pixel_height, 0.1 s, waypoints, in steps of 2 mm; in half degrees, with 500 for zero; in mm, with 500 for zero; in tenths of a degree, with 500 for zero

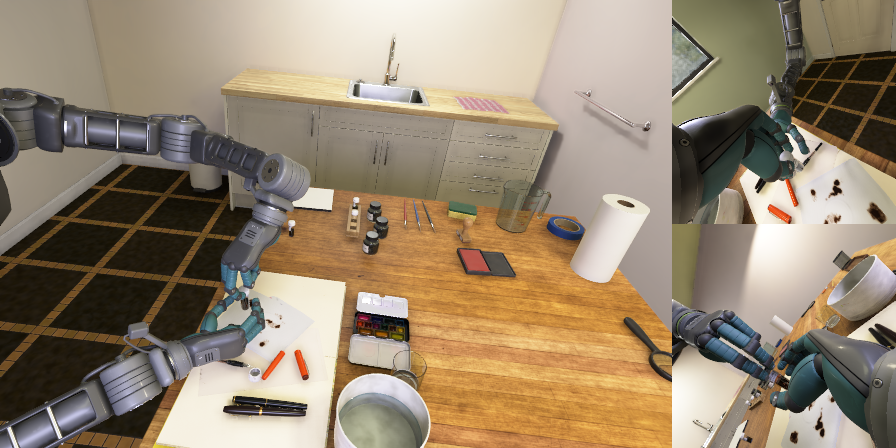R -135 559 573, 19 0 98, 98 1 -19, 35, tips 16 22 124, 24 72 125, 6 71 125, -10 41 60. L -132 522 581, 0 100 0, 51 0 86, 12, tips 15 -33 124, 24 -59 125, 7 -61 125, -10 -43 55. Base. Camera 1594, 5 53 85, 100 -8 0

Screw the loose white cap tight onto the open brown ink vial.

R241304517500500500499t500500500i500500500m500501500r500499505 L242286536500500500488t502486495i498509497m499506497r500500500 B500501500
